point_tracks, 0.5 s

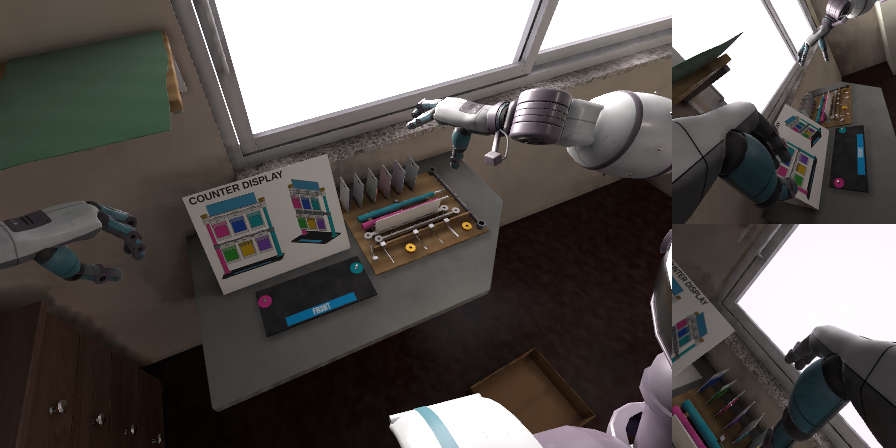R 239 -198 816, -12 28 95, -68 -73 12, 119, tips 21 -14 152, 30 130 154, 6 130 154. L -351 60 552, 17 48 86, -54 78 -33, 24, tips 22 -35 154, 30 -80 155, 6 -80 154. Base. Camera 865, -5 -64 -77
0: (456.8, 112.1, 0.702)
1: (454.3, 161.5, 0.808)
2: (413.5, 121.5, 0.825)
3: (0.021, -0.014, 0.152)
4: (0.030, 0.130, 0.154)
5: (0.006, 0.130, 0.154)
10: (56.4, 224.7, 0.449)
11: (110.8, 270.7, 0.545)
12: (130.8, 248.9, 0.560)
13: (0.022, -0.035, 0.154)
14: (0.030, -0.080, 0.155)
15: (0.006, -0.080, 0.154)
base: (0.000, 0.000, 0.000)

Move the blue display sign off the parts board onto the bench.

0: (468.2, 123.0, 0.731)
1: (471.1, 179.9, 0.801)
2: (434.4, 143.2, 0.865)
5: (0.006, 0.130, 0.155)
10: (56.4, 224.7, 0.449)
11: (110.8, 270.8, 0.545)
12: (130.9, 248.9, 0.559)
